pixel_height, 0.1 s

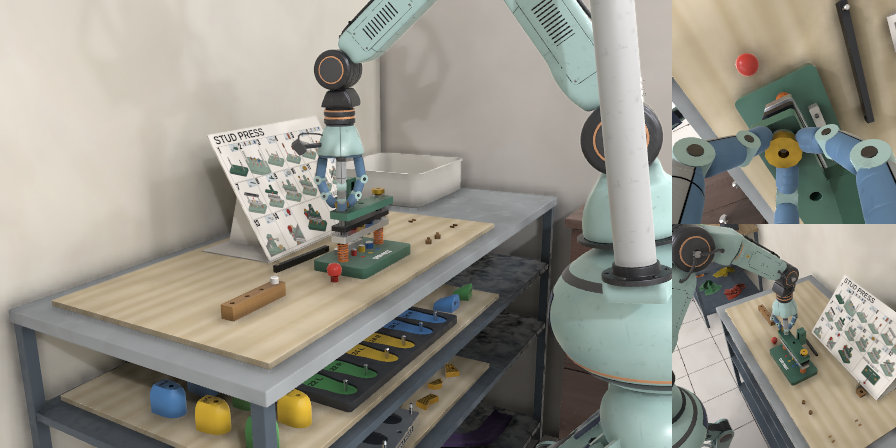R 3 289 1288, 0 100 0, -1 0 100, 21, tips 0 -18 146, 15 10 146, -14 12 146. Base. Camera 441, -1 25 97, 100 3 0

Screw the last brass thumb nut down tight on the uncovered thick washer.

R341200153500538500485t500517492i481490489m514482489
